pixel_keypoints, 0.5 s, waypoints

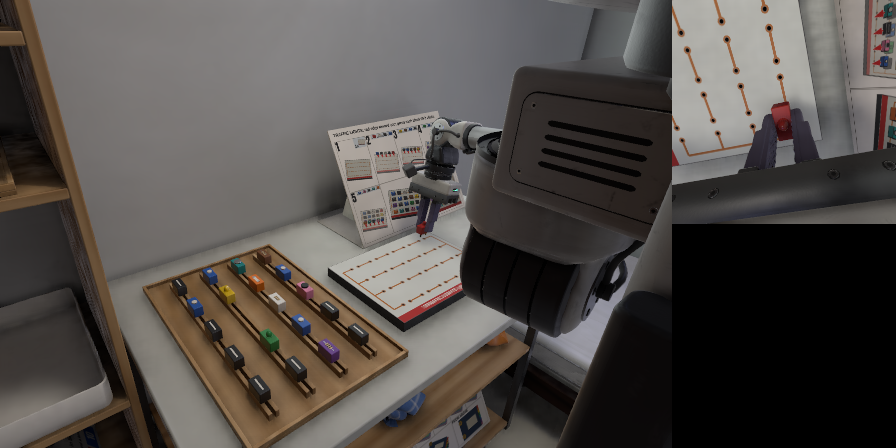R 216 3 1016, -17 93 33, -62 -36 70, 17. Base. Camera 522, 2 -89 -45

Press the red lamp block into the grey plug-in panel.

R598431505589504511583500499 B500500500
